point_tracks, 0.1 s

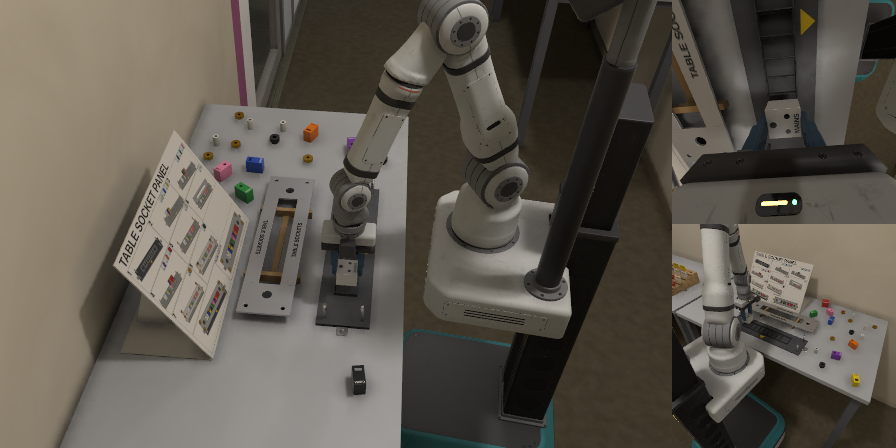R 25 97 1476, -2 74 67, 100 7 -5, 44. Base. Camera 1145, 1 -73 -68
0: (348.2, 227.2, 1.395)
1: (331.9, 266.5, 1.478)
2: (361.0, 268.8, 1.474)
base: (0.000, 0.000, 0.000)

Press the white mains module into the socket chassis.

0: (348.0, 233.2, 1.407)
1: (334.1, 272.0, 1.489)
2: (358.4, 273.9, 1.486)
